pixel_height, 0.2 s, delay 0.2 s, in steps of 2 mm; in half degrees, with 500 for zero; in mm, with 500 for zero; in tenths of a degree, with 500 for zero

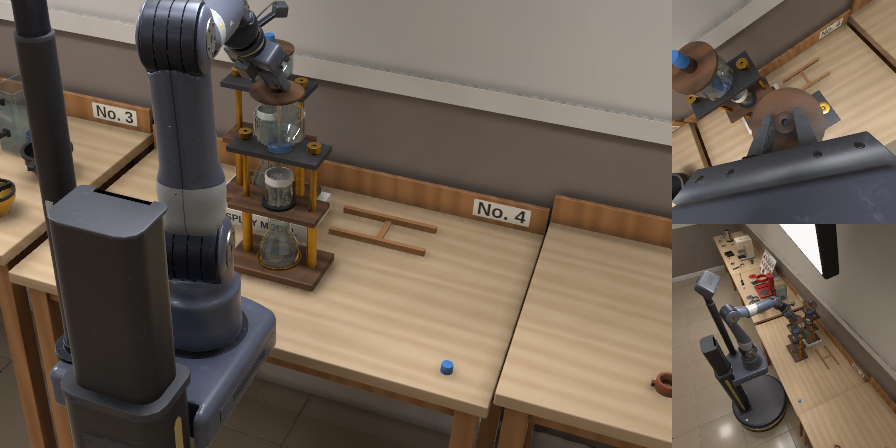R -88 704 1574, 37 79 48, 79 1 -61, 29. Base. Camera 1878, 2 55 84, 100 -4 0

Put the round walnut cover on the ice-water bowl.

R278088580500500500494 B500500500
